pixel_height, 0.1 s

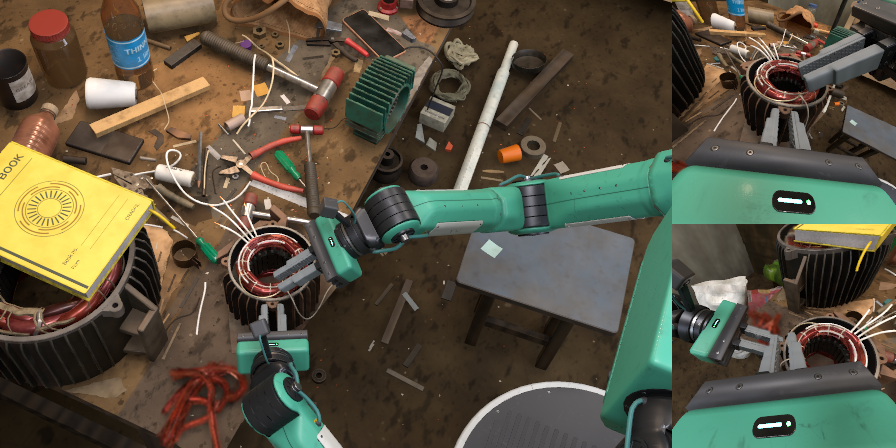R -47 1162 657, -81 50 -29, -34 0 94, 13. L -67 1219 624, -6 40 91, 100 0 7, 15. Camera 1339, 3 83 55, 100 -3 0

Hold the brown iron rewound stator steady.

R278283168500499500500 L272311118500500500494
